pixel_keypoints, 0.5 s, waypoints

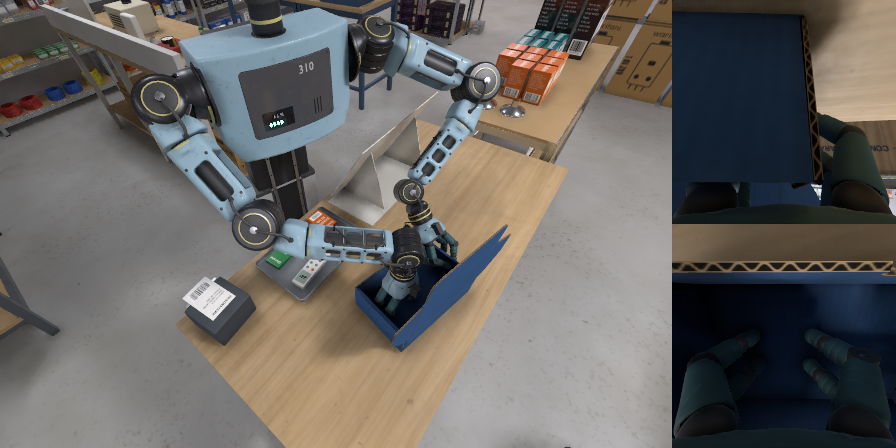R 159 199 819, 6 67 74, 78 -50 38, 45, tips 19 -32 130, 19 29 130, -19 29 130, -19 -30 130. L 291 108 852, 47 87 15, 78 -49 39, 4, tips 19 16 127, 19 -4 124, -19 -4 126, -19 15 129. Base. Camera 1566, -6 -67 -74

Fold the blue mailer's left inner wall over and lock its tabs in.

R563580513549629509569605513t500499501i500503501m500502501r500499500 L586508522609559520601568517t500504502i500494504m500495502r500498498 B500500500
